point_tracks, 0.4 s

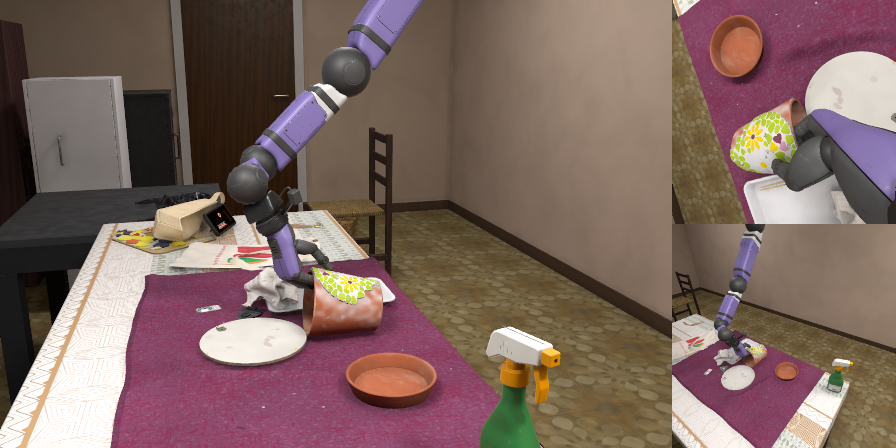R -19 95 1270, 78 31 54, -19 94 -27, 4, tips 17 40 121, 21 60 121, 6 58 123, -12 60 119, -26 63 108. Base. Camera 536, -1 -97 -25
0: (275.0, 253.8, 1.205)
1: (326.6, 265.3, 1.273)
2: (324.2, 277.2, 1.266)
3: (0.017, 0.040, 0.121)
4: (0.021, 0.060, 0.121)
5: (0.006, 0.058, 0.123)
6: (-0.012, 0.060, 0.119)
7: (-0.026, 0.063, 0.108)
base: (0.000, 0.000, 0.000)

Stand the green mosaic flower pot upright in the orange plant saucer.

0: (276.6, 246.4, 1.201)
1: (327.3, 260.4, 1.270)
2: (325.3, 270.1, 1.264)
3: (0.020, 0.075, 0.098)
4: (0.021, 0.048, 0.117)
5: (0.005, 0.044, 0.116)
6: (-0.011, 0.055, 0.117)
7: (-0.027, 0.060, 0.108)
